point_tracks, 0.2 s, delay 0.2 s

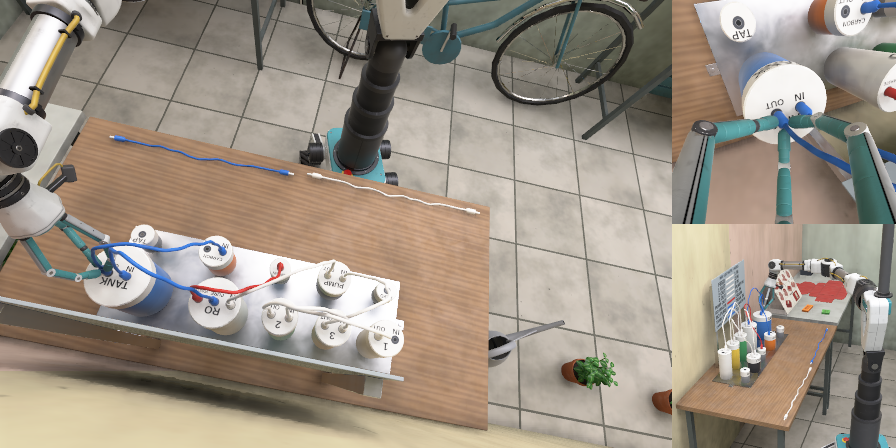R -446 83 669, 11 62 78, 62 57 -54, 11, tips 0 -14 199, 11 6 200, -7 4 199. Base. Camera 909, 13 -38 -92
0: (50.9, 228.2, 0.575)
1: (95.4, 262.0, 0.677)
2: (99.7, 272.3, 0.660)
3: (0.000, -0.014, 0.199)
4: (0.011, 0.006, 0.200)
5: (-0.007, 0.004, 0.199)
base: (0.000, 0.000, 0.000)

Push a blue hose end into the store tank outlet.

0: (51.2, 228.5, 0.576)
1: (96.3, 263.9, 0.675)
2: (99.1, 270.6, 0.664)
3: (0.000, -0.008, 0.197)
4: (0.002, 0.001, 0.197)
5: (0.002, -0.001, 0.196)
